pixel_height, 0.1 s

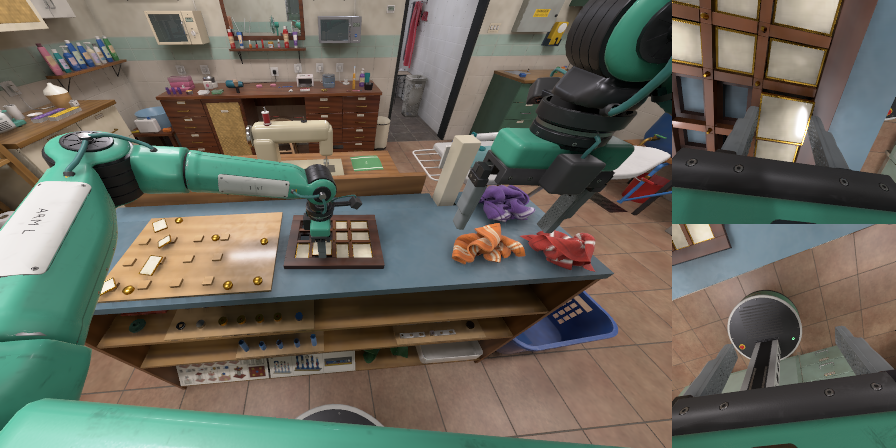R 238 216 233, 0 100 0, 100 0 -6, 110. L -39 493 428, 0 100 0, 1 0 -100, 56. Base. Camera 530, 0 69 72, 100 0 0

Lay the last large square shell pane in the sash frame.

R504220315500500500500 L322246032500500500496 B500500500
